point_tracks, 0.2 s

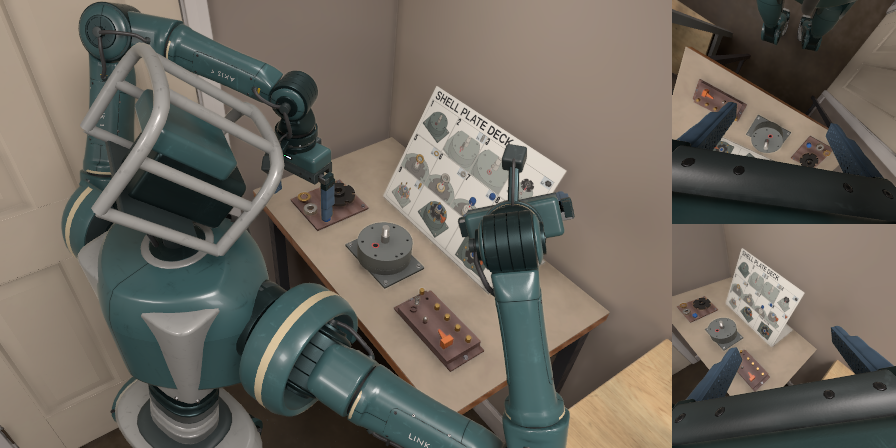R 254 -21 802, 32 -19 93, 91 -20 -36, 110. L -63 -45 1020, 1 73 68, -78 -42 46, 110. Base. Camera 1037, -1 -73 -68
0: (512.2, 224.6, 0.691)
1: (469.1, 217.3, 0.825)
2: (563.6, 198.4, 0.779)
10: (296.2, 142.3, 0.938)
11: (273.4, 183.6, 1.049)
12: (328.0, 212.6, 0.990)
base: (0.000, 0.000, 0.000)

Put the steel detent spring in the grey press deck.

0: (511.9, 224.4, 0.691)
1: (468.9, 217.2, 0.825)
2: (563.4, 198.2, 0.779)
10: (296.1, 142.2, 0.938)
11: (273.2, 183.6, 1.050)
12: (327.8, 212.5, 0.990)
base: (0.000, -0.017, -0.004)
